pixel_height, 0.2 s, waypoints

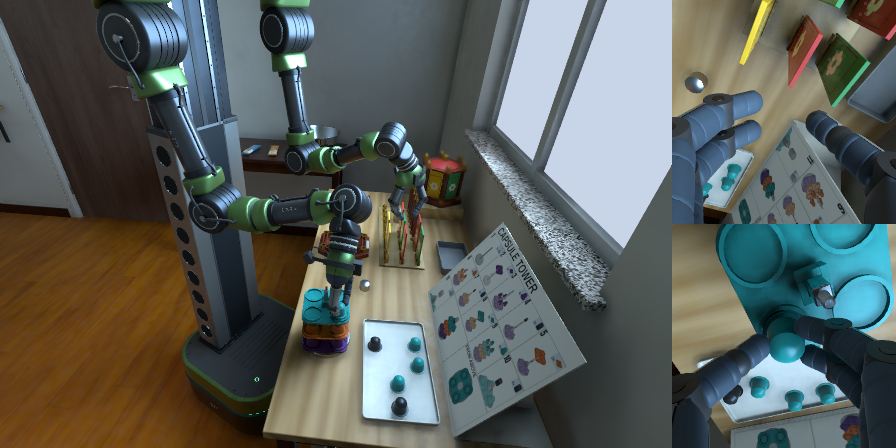R 21 570 572, 0 100 0, 28 0 96, 18, tips 0 -18 145, 12 16 146, -12 18 147. L 229 519 909, 3 99 -12, 96 1 27, 30, tips 0 24 146, 12 -23 146, -12 -23 147. Base. Camera 722, 1 53 85, 100 -3 0

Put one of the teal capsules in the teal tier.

R337307143500500500485t500505498i500497499m500495499 L406212203500500500501t500500500i500500500m500500500 B500500500
